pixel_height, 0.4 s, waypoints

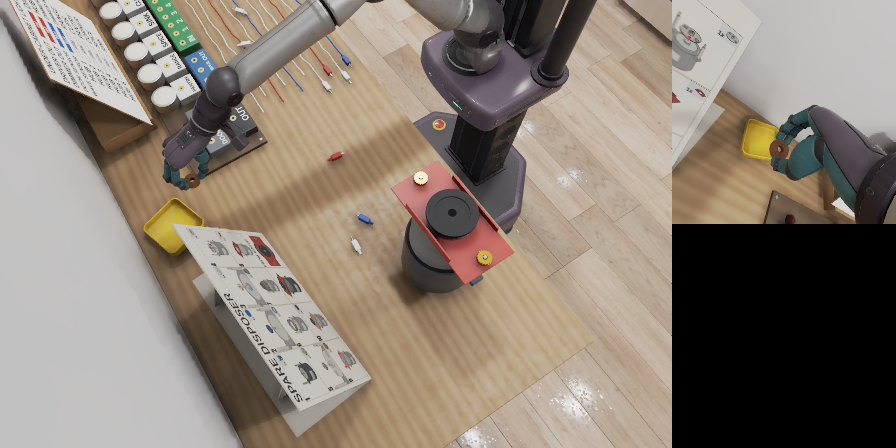R -360 1042 581, -13 99 -9, -82 -15 -55, 25, tips 15 24 124, 24 64 125, 6 64 125, -10 43 56, -22 42 51. Base. Camera 1207, -4 91 41, 100 5 0

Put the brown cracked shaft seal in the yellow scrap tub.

R169207079497486504485t502517496i499494498m500490496r500500500l501499500 B500500500
